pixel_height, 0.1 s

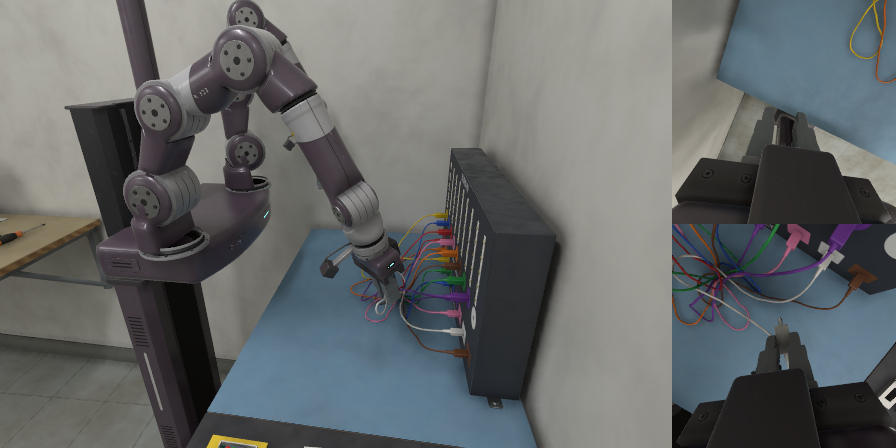R 94 420 619, 31 93 20, 53 0 -85, 15. L -53 333 1093, 6 100 1, 13 0 -99, 26. Base. Camera 562, -1 40 92, 100 3 0

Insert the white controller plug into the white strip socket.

R398296147500519500485 L321182229 B500500500
